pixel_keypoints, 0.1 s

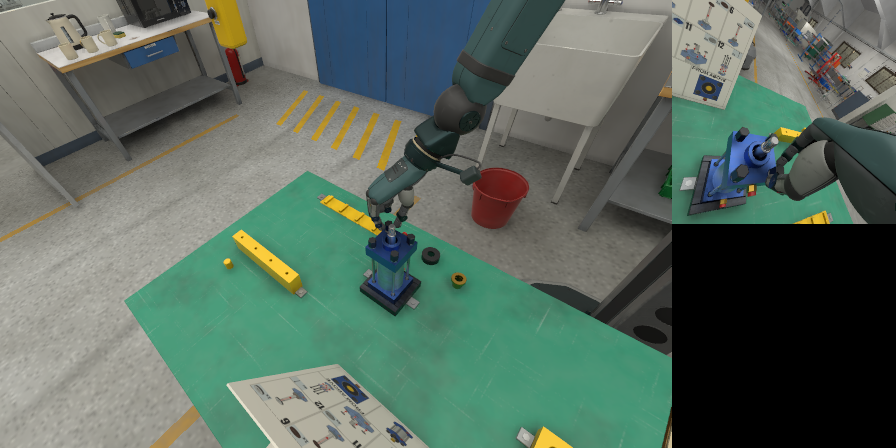R 104 -2 626, 11 68 72, -98 19 -4, 7, tips 17 31 125, 15 62 126, 6 45 69. Base. Camera 645, -11 -68 -72

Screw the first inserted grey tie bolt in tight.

R552425502556495501546498502t488503500i511498500m500500499 B500500500
